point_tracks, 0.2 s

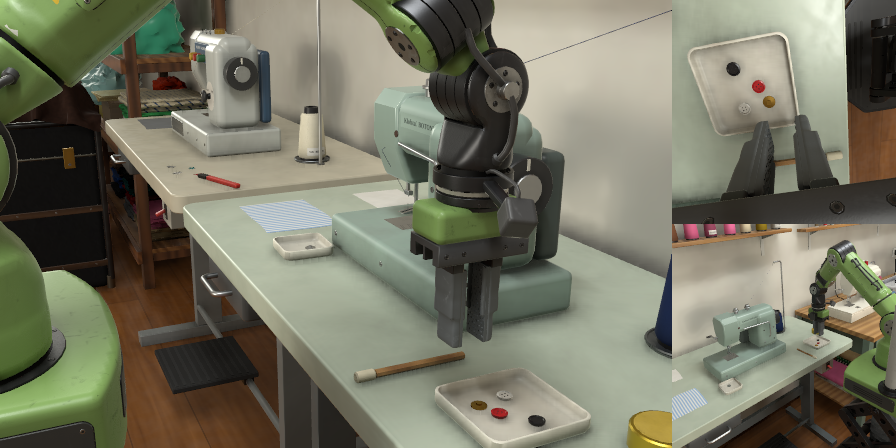R 120 96 703, 0 96 29, -91 12 -40, 22. Camera 388, -1 -96 -29
0: (470.4, 201.9, 0.668)
1: (482.4, 322.4, 0.711)
2: (444.7, 330.2, 0.695)

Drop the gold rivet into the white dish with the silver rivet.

0: (478.9, 227.5, 0.670)
1: (490.1, 344.9, 0.715)
2: (454.8, 355.1, 0.696)
